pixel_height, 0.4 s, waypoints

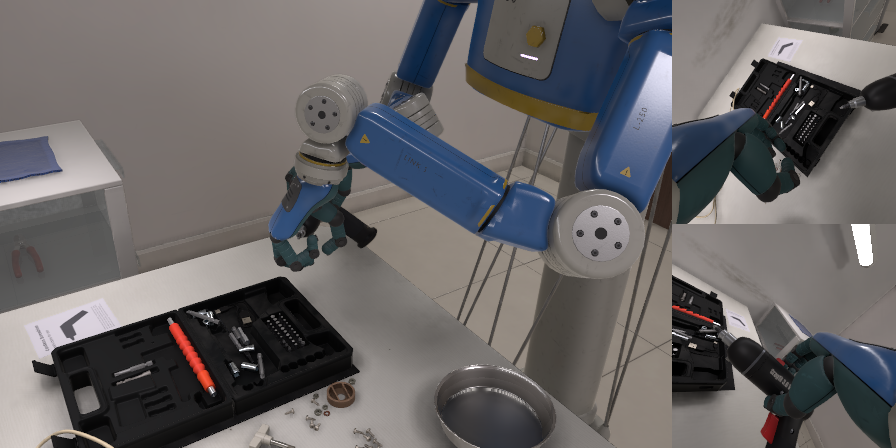R -41 479 932, -33 94 2, -93 -33 15, 38, tips 15 19 124, 21 72 125, 4 73 125. L -19 452 714, 41 90 14, 87 -43 24, 5, tips 18 -32 106, 18 -62 108, 6 -43 74. Base. Camera 620, 0 48 88, 100 0 0

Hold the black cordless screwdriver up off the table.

R301197156499483530485t502528492i500482495m500490497 L312241170498500501501t500500500i500500500m500500500 B500500500
